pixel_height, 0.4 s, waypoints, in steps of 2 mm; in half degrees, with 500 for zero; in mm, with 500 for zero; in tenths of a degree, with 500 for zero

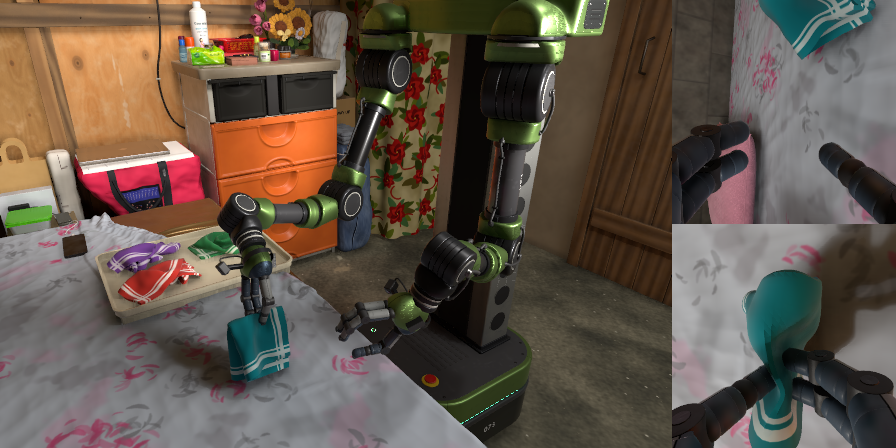R -167 591 821, 6 92 -39, -60 34 72, 4, tips 0 -13 144, 12 7 147, -12 9 145. L 29 554 693, -88 44 -18, 40 89 21, 49, tips 0 34 146, 12 -33 147, -12 -33 146. Base. Camera 1192, 0 41 91, 100 0 0

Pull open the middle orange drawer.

R258256340491517533496t500527485i500477488m500482491 L326306330494508509499t500500500i500500500m500500500 B500500500
